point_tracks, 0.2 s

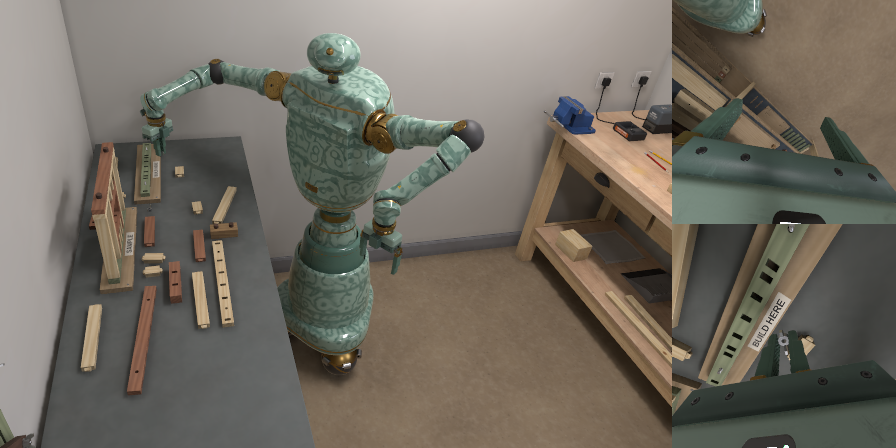R -673 -278 2130, -7 80 60, 50 -49 71, 14. L 130 112 1695, -7 80 59, 75 43 -49, 110. Base. Camera 2021, 7 -80 -60
0: (155.8, 122.2, 2.058)
1: (156.3, 152.3, 2.118)
2: (162.8, 148.8, 2.142)
10: (382.2, 228.4, 1.623)
11: (394.7, 269.7, 1.663)
12: (360.9, 250.0, 1.727)
base: (0.000, 0.000, 0.000)

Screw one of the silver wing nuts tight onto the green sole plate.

0: (147.6, 114.4, 2.084)
1: (149.7, 143.7, 2.150)
2: (153.6, 141.6, 2.164)
10: (382.1, 228.4, 1.623)
11: (394.6, 269.8, 1.662)
12: (360.9, 250.0, 1.727)
